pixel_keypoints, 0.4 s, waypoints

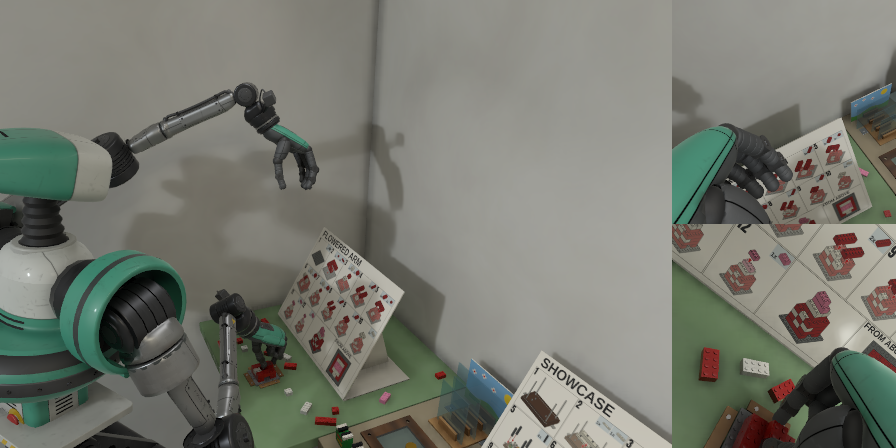R -168 346 1348, -4 91 41, 87 -17 46, 4, tips 15 33 125, 16 58 125, 7 45 63, -10 43 56, -22 41 51. L -91 -91 1203, 2 100 4, -91 3 -42, 45, tips 15 -17 124, 21 -77 125, 4 -77 125, -13 -77 122, -28 -80 109. Base. Camera 878, 3 -92 -38

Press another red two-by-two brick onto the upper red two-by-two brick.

R434643502432704503438702501t500513496i502488496m500500500r500500500l500500500 L458358500443438498473438501t500500500i500500500m500500500l500500500 B500500500
